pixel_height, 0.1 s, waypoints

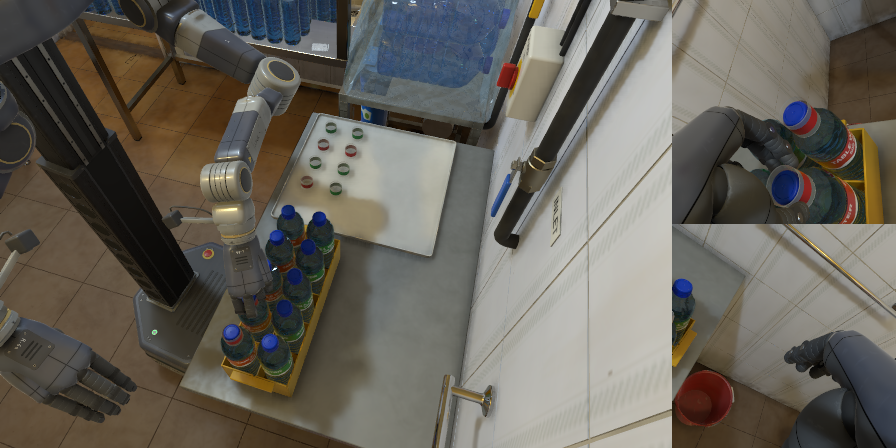R -347 638 181, 0 100 0, 92 0 -40, 96, tips 15 -12 123, 21 106 124, 4 106 125, -13 107 122, -28 104 102. L -175 783 362, 0 100 0, -22 0 98, 29, tips 16 -24 124, 24 -67 125, 7 -68 125, -10 -42 58, -22 -41 53. Base. Camera 995, -1 83 56, 100 1 0

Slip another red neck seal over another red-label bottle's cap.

R092371358500500500500 L246296210499499500503t500502500i500498500m500498500r500500502l500501501 B500500500
